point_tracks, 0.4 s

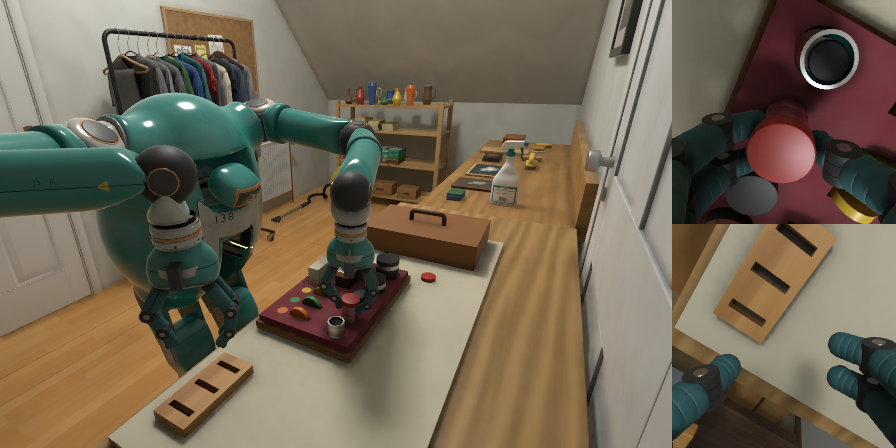R -199 159 534, 2 93 37, 99 -7 13, 54, tips 0 -36 145, 12 35 146, -12 35 146. L 28 158 748, 1 92 40, -99 -4 11, 21, tips 0 20 143, 12 -18 146, -12 -17 145. Base. Camera 508, -2 -93 -37
0: (181.4, 259.6, 0.490)
1: (169.0, 337.1, 0.530)
2: (222.3, 331.4, 0.539)
3: (0.000, -0.036, 0.145)
4: (0.012, 0.035, 0.146)
5: (-0.012, 0.035, 0.146)
10: (349.5, 248.5, 0.700)
11: (338.8, 301.1, 0.750)
12: (359.1, 302.5, 0.745)
13: (0.000, 0.020, 0.143)
14: (0.012, -0.018, 0.146)
15: (-0.012, -0.017, 0.145)
base: (0.000, 0.000, 0.000)

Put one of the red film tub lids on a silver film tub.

0: (181.5, 260.0, 0.490)
1: (169.0, 337.5, 0.530)
2: (222.4, 331.7, 0.539)
5: (-0.012, 0.034, 0.146)
10: (349.2, 251.5, 0.703)
11: (342.1, 303.9, 0.752)
12: (354.9, 304.8, 0.749)
13: (0.000, -0.006, 0.130)
14: (0.012, 0.005, 0.135)
15: (-0.012, 0.005, 0.136)
